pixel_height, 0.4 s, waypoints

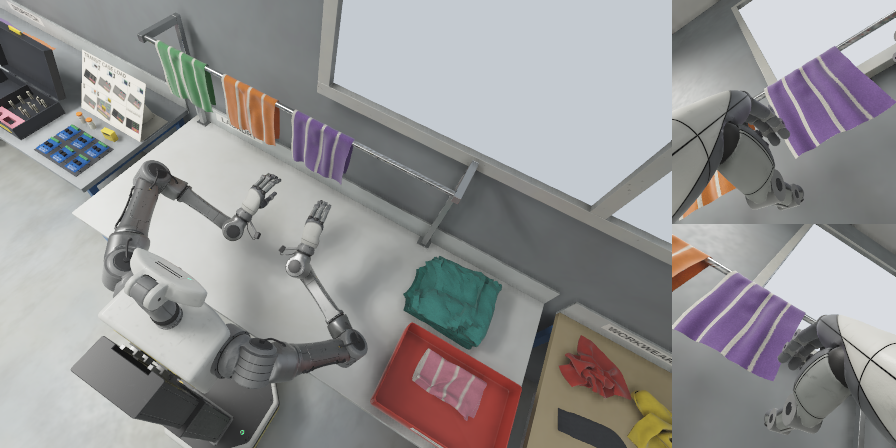R 63 1149 779, 37 22 90, 12 -98 19, 61, tips 12 12 134, 25 89 135, 6 89 135, -12 90 131. L -115 1150 879, 60 22 77, -11 98 -19, 61, tips 12 -12 134, 25 -89 135, 7 -89 135, -11 -90 131. Base. Camera 1461, 9 84 53, 99 -11 0

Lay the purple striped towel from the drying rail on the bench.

R327197318549499472499t500500500i500499500m500500500r500500500 L285176316549501472499t500500500i500501500m500500500r500500500 B500500500
